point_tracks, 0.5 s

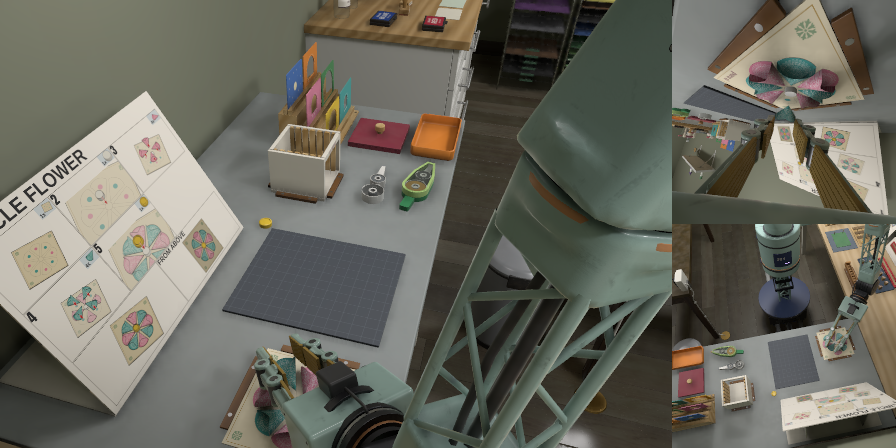R -70 182 749, -44 -15 89, -88 29 -38, 37. Camera 666, 1 -78 -62
0: (319.9, 393.9, 0.643)
1: (302.6, 348.3, 0.760)
2: (264.3, 364.6, 0.738)

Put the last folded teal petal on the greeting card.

0: (324.2, 406.3, 0.657)
1: (301.9, 358.2, 0.771)
2: (267.7, 374.3, 0.750)
